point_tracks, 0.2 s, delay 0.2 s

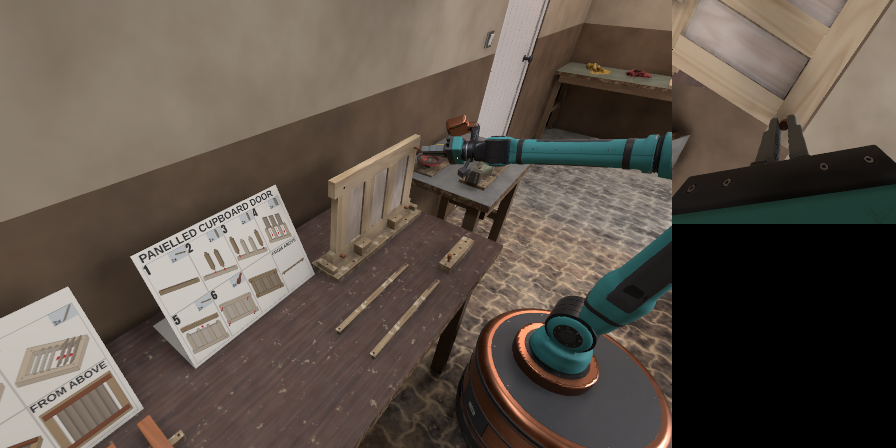R 301 -245 1197, -88 -10 47, -43 -27 -86, 12. Base. Camera 774, 3 -82 -58
0: (462.2, 150.0, 1.141)
1: (425.9, 152.0, 1.211)
2: (423.8, 147.8, 1.183)
base: (0.000, 0.000, 0.000)

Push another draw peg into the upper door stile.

0: (458.3, 148.6, 1.148)
1: (422.0, 150.0, 1.213)
2: (420.7, 147.3, 1.195)
